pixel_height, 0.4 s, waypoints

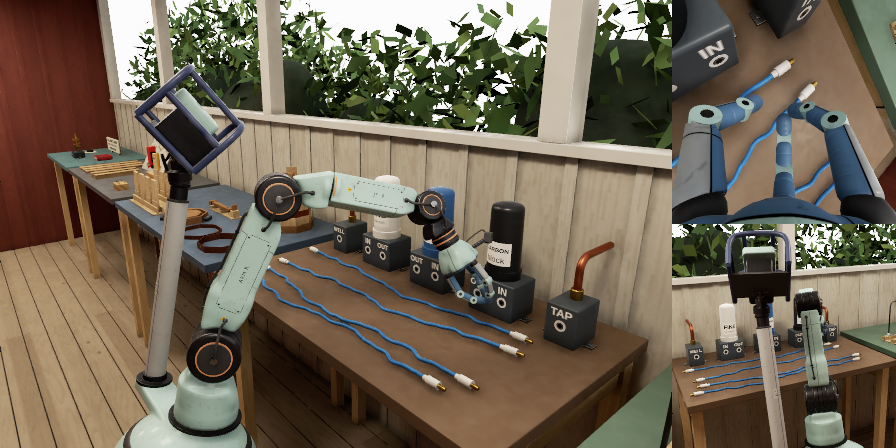R 334 509 1047, 51 82 -26, -41 -3 -91, 19, tips 0 -36 146, 12 7 147, -2 1 143. Base. Camera 607, -1 29 96, 100 2 0

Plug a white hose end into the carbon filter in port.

R507314065502509505501t500500500i501500500m500500500 B500500500
